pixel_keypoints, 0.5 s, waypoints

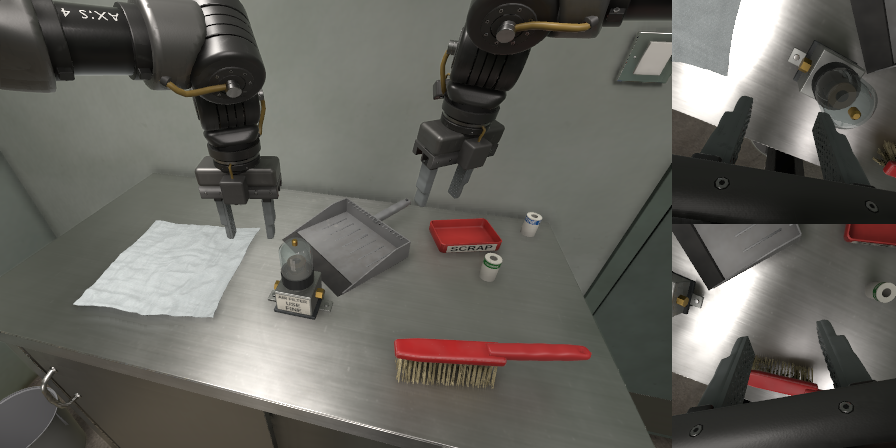R 164 -49 525, -6 71 70, 92 -23 31, 56. L -139 9 536, 0 80 60, 100 0 0, 54. Camera 509, 0 -81 -59

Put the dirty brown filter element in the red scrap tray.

R625350500 L447417526481522499427505545
